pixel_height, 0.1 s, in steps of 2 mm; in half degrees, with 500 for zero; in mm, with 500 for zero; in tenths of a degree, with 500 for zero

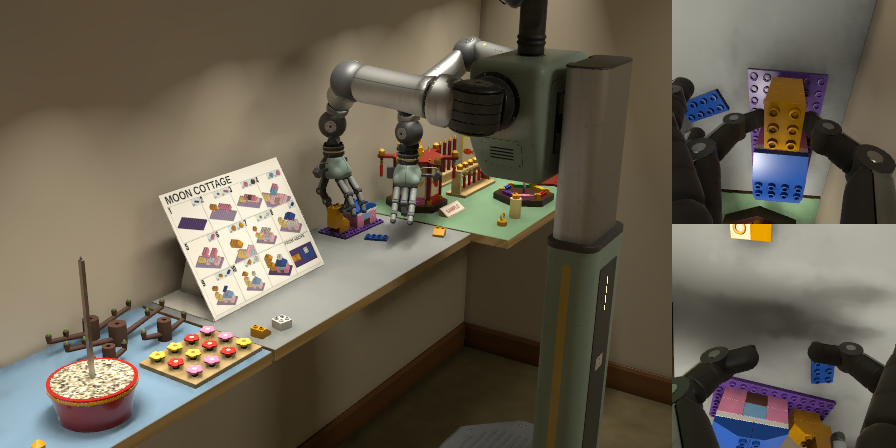R 200 759 2347, 0 100 -2, -21 -2 -98, 37, tips 0 -29 129, 23 99 132, 0 26 131, -23 102 130. L 2 739 2351, 4 100 -3, -80 5 60, 25, tips 0 22 144, 23 -78 145, 0 -21 146, -23 -78 145. Base. Camera 1603, 0 32 95, 100 0 0

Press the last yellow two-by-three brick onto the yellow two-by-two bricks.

R405213422500500500501t500501499i500503496m500500500r500502499 L335206432500500500501t500501500i500500500m500499500r500500500 B500500500
